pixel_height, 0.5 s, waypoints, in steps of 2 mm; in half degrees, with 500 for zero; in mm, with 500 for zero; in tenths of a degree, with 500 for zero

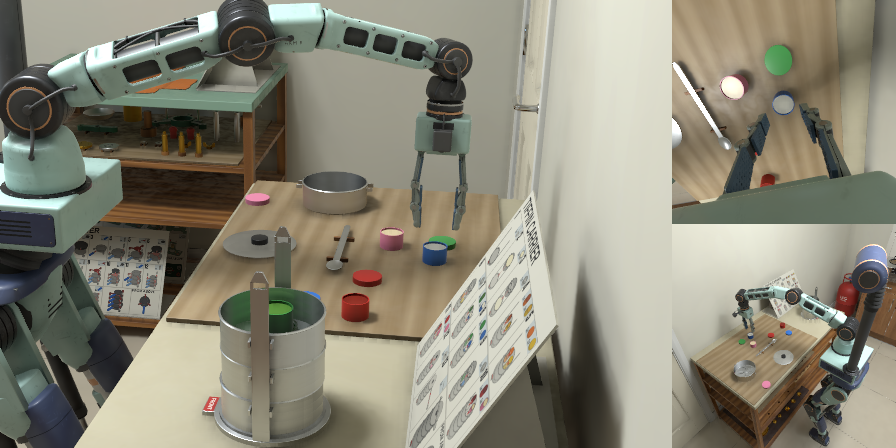R 192 603 1617, -2 100 -7, 99 1 -13, 56. Base. Camera 1552, 1 36 93, 100 -2 0

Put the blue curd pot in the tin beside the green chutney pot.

R435239451 B500500500
